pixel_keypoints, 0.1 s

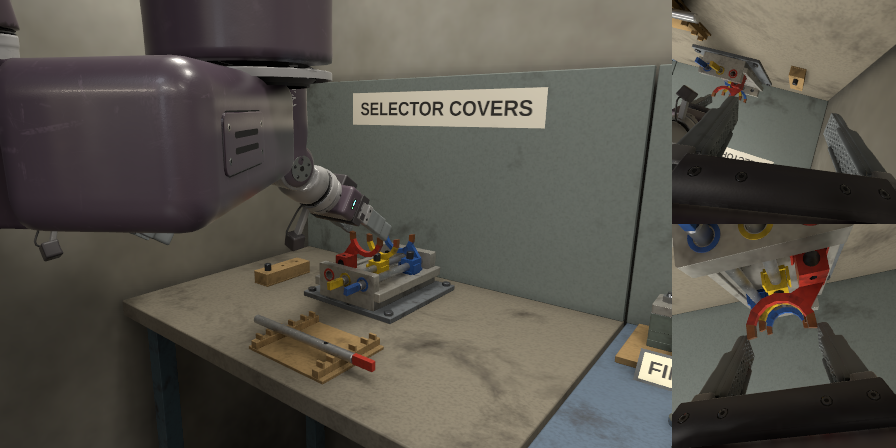R 52 5 899, 56 41 72, -74 -16 66, 70. L -302 14 844, 71 41 57, -60 -5 79, 94. Camera 345, -1 -97 -22

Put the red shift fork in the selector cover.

R490462501546513505511502498 L248464500
